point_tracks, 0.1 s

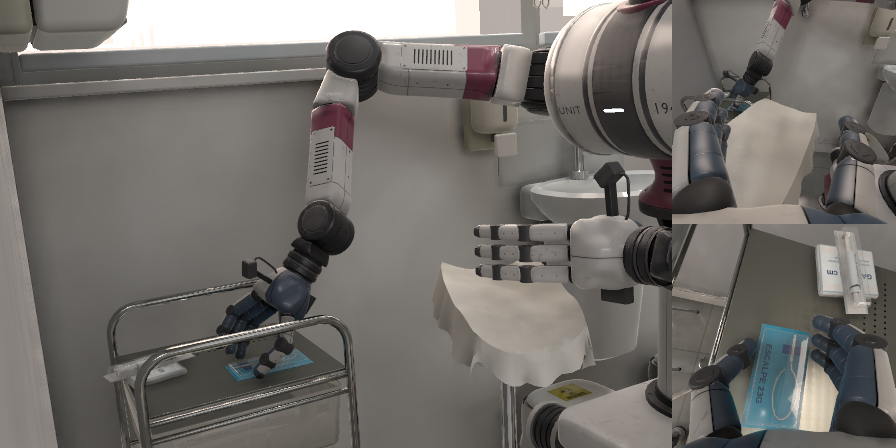R -137 203 1076, -52 84 -11, -62 -29 73, 63, tips 0 -41 145, 23 40 146, 0 40 146, -23 40 147. L 239 25 837, -49 -5 87, 87 -10 49, 126, tips 0 76 145, 23 -74 147, 0 -74 147, -23 -74 147. Camera 1092, -8 -98 -18
0: (287.4, 288.1, 1.089)
1: (260.8, 366.3, 1.045)
2: (232.4, 343.2, 1.106)
3: (0.000, -0.041, 0.145)
4: (0.023, 0.040, 0.146)
5: (0.000, 0.040, 0.146)
6: (-0.023, 0.040, 0.147)
10: (618.3, 251.6, 0.733)
11: (576.2, 236.8, 0.872)
12: (487.7, 250.6, 0.801)
13: (0.000, 0.076, 0.145)
14: (0.023, -0.074, 0.147)
15: (0.000, -0.074, 0.147)
16: (-0.023, -0.074, 0.147)

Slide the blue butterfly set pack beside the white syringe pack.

0: (287.6, 289.1, 1.089)
1: (259.8, 366.3, 1.049)
2: (233.8, 345.0, 1.105)
3: (0.000, -0.037, 0.145)
4: (0.023, 0.036, 0.146)
5: (0.000, 0.036, 0.146)
6: (-0.023, 0.036, 0.147)
10: (618.0, 251.5, 0.733)
11: (575.9, 236.7, 0.873)
12: (487.4, 250.6, 0.801)
